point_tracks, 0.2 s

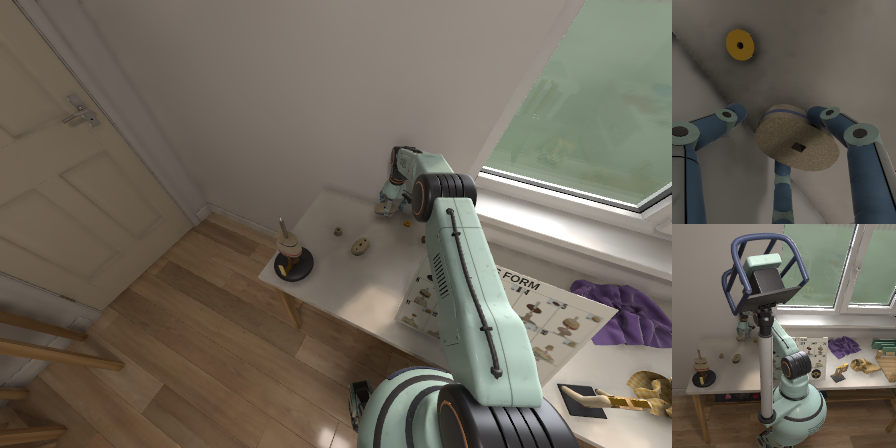R 226 -70 975, -1 61 79, -100 6 -5, 65, tips 0 -49 147, 32 16 151, -33 17 151. Base. Camera 790, 0 -61 -79
0: (394.1, 185.5, 0.880)
1: (398.1, 205.9, 0.977)
2: (378.3, 207.0, 0.972)
3: (0.000, -0.049, 0.147)
4: (0.032, 0.016, 0.151)
5: (-0.033, 0.017, 0.151)
base: (0.000, 0.000, 0.000)

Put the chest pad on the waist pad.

0: (393.1, 178.5, 0.844)
1: (395.6, 200.7, 0.940)
2: (378.5, 201.3, 0.937)
4: (0.024, 0.014, 0.149)
5: (-0.025, 0.016, 0.150)
